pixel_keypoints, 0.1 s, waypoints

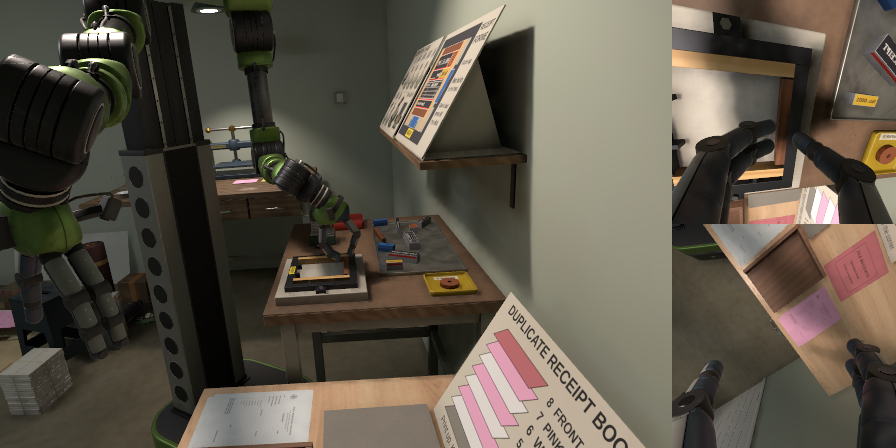R -295 110 476, 7 95 29, 86 9 -50, 126, tips 0 -75 146, 12 74 147, -12 74 147. L 19 74 1129, 27 92 27, 96 -25 -9, 18, tips 0 18 145, 12 -17 147, -12 -17 147. Base. Camera 473, -7 -96 -29

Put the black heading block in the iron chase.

R203490502199629501272668501 L496471501516532501499538499t500505500i500496500m500496500 B499500500
